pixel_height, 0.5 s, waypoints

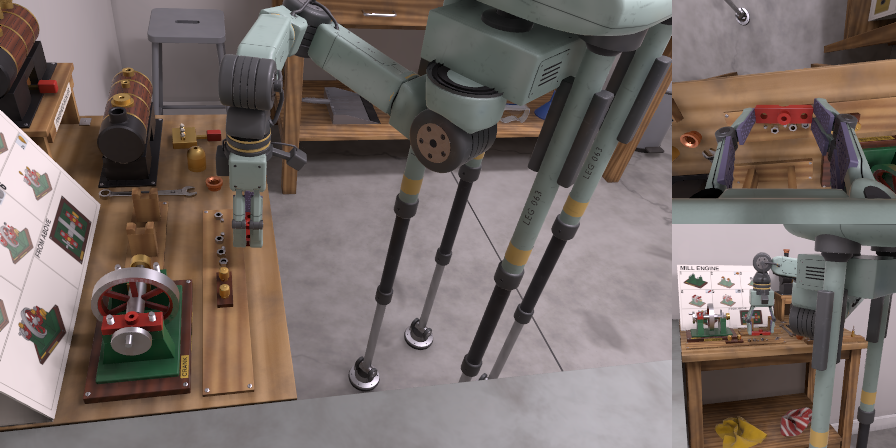R -86 598 685, -1 100 0, 7 0 -100, 72. Base. Camera 666, 6 65 76, 100 -9 0

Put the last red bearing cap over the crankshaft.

R208215123500568499492 B500500500
